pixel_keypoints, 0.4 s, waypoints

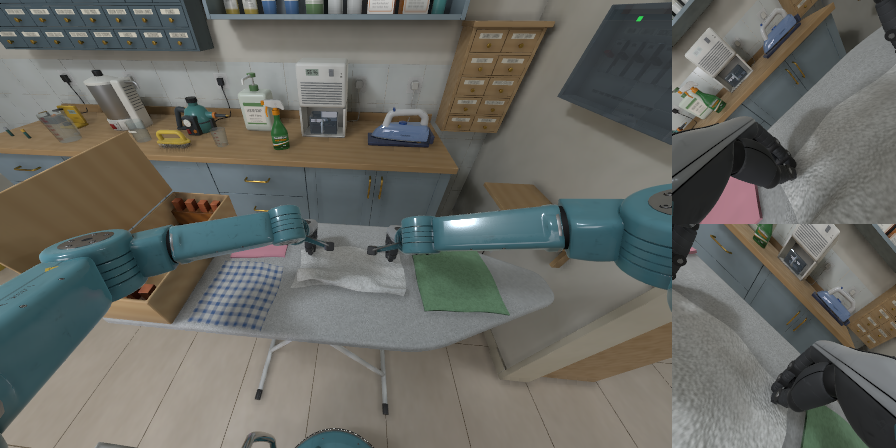R 153 91 630, 0 72 69, 10 -69 72, 0, tips 15 42 125, 21 53 126, 4 51 125. L -72 74 648, 0 73 69, -10 68 -72, 0, tips 14 -42 124, 21 -53 126, 4 -51 125. Base. Head 6 43. Camera 1398, 0 -73 -68

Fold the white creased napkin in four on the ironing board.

R561499499554561466553535517t500474500i500525500m500523501 L471490495472551465476527514t501526500i500475500m501476501 B500500500
